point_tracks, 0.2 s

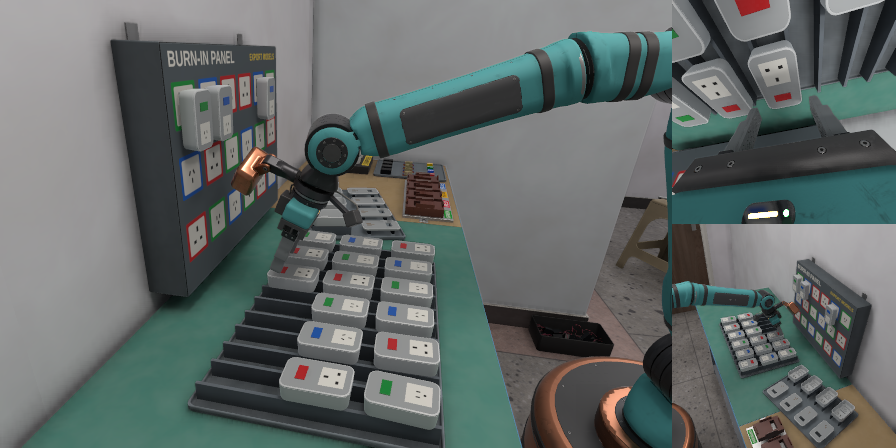R -94 56 754, -40 82 42, -19 37 -91, 68. Camera 437, 4 -92 -39
0: (307.8, 198.4, 0.703)
1: (290.5, 243.8, 0.794)
2: (275.7, 265.3, 0.714)

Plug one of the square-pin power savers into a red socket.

0: (306.2, 199.8, 0.704)
1: (289.5, 245.4, 0.794)
2: (274.5, 266.8, 0.714)
